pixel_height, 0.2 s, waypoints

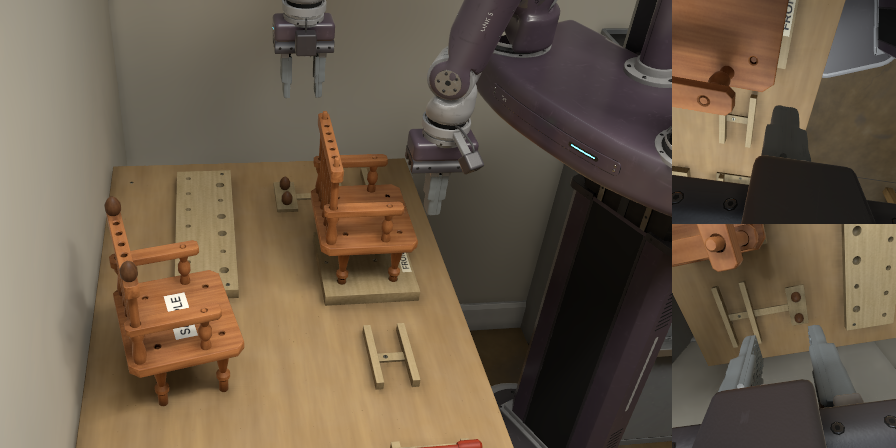R -18 649 1209, 1 100 -1, -99 1 -14, 41. L 192 729 1008, -1 100 -1, 99 1 14, 0. Base. Camera 925, 4 61 79, 100 -6 0

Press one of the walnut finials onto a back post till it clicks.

R295113218501500501500 L426196191501500500500 B500500500
